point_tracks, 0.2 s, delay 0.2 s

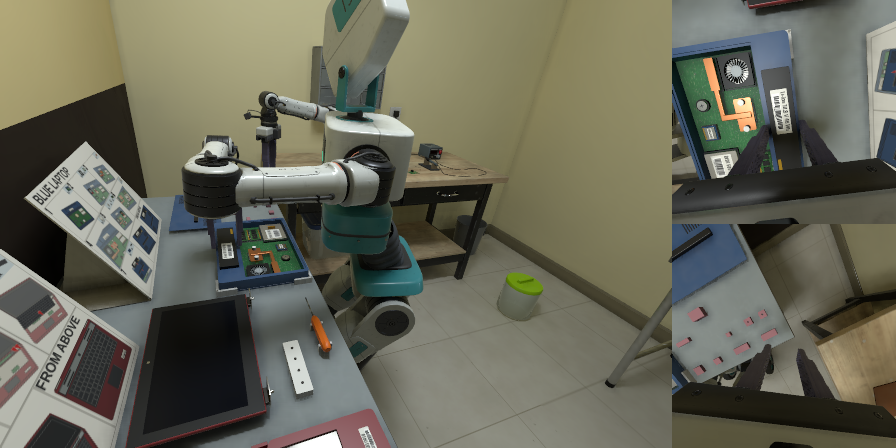R -273 -233 1295, -8 89 45, 26 -41 87, 47. L -304 49 874, -8 90 43, -93 9 -35, 57. Base. Camera 512, 9 -89 -45
0: (268.2, 136.8, 1.242)
1: (264.8, 168.5, 1.266)
2: (272.1, 164.3, 1.325)
10: (222.3, 200.6, 0.822)
11: (210.8, 242.3, 0.861)
12: (239.9, 239.4, 0.887)
base: (0.000, 0.000, 0.000)

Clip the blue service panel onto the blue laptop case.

0: (249.9, 142.7, 1.193)
1: (247.1, 174.5, 1.229)
2: (254.8, 172.0, 1.263)
10: (221.3, 194.7, 0.803)
11: (209.7, 237.7, 0.842)
12: (239.5, 234.8, 0.868)
